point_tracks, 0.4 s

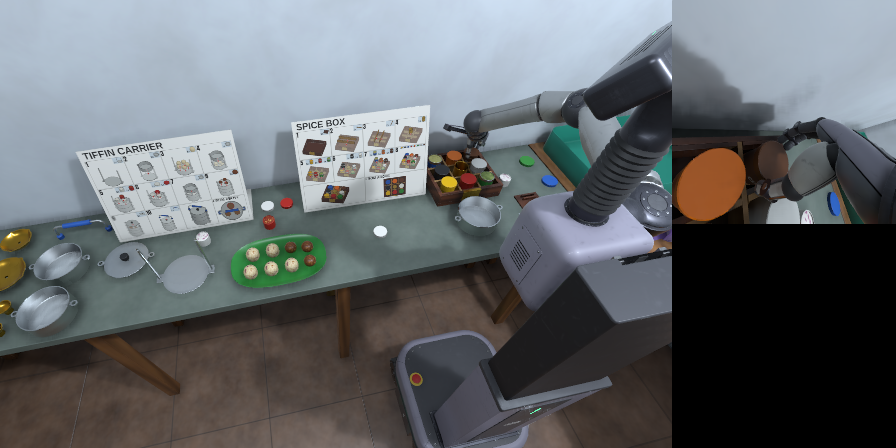R 478 -259 1265, 5 63 77, 62 -63 47, 53, tips 12 6 105, 20 71 105, 6 71 106, -8 37 47. Base. Camera 916, -2 -62 -78
0: (480.0, 120.1, 1.173)
1: (466.5, 154.8, 1.248)
2: (475.7, 143.8, 1.283)
3: (0.012, 0.006, 0.105)
4: (0.020, 0.071, 0.105)
5: (0.006, 0.071, 0.106)
6: (-0.008, 0.037, 0.047)
base: (0.000, 0.000, 0.000)

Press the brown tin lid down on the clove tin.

0: (481.9, 117.9, 1.164)
1: (467.1, 153.0, 1.240)
2: (476.5, 141.8, 1.276)
5: (0.006, 0.072, 0.105)
6: (-0.008, 0.034, 0.055)
